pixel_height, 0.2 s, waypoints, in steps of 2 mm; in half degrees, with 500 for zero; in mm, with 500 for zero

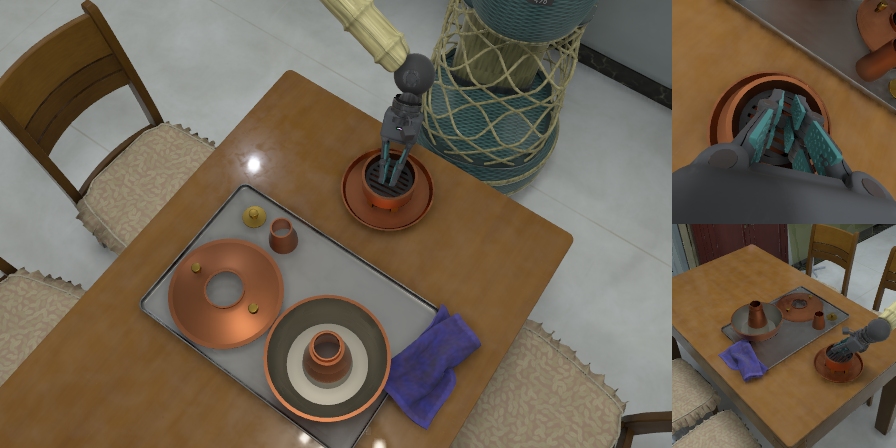R 126 1298 706, -19 77 -61, -96 0 30, 13. Camera 2181, 0 91 41, 100 0 0

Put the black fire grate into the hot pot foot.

R389174439500500500487
